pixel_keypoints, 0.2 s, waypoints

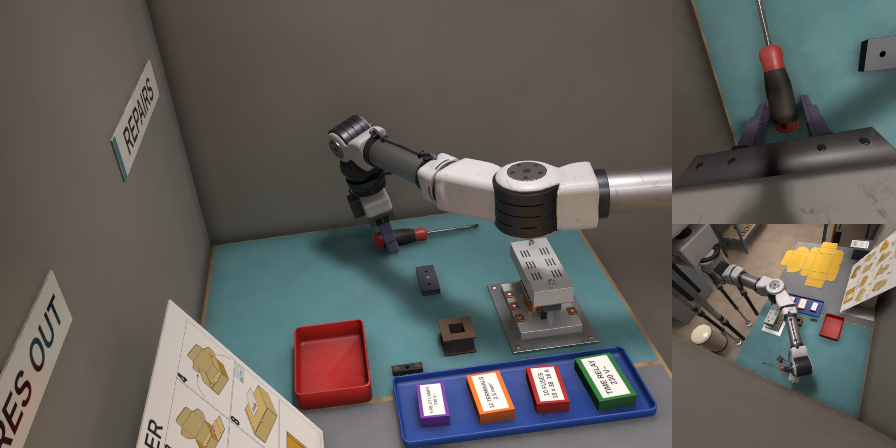R 99 28 1381, 33 78 54, 17 51 -84, 46. Base. Camera 785, -13 -84 -53

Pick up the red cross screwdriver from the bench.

R532448502 B500500500
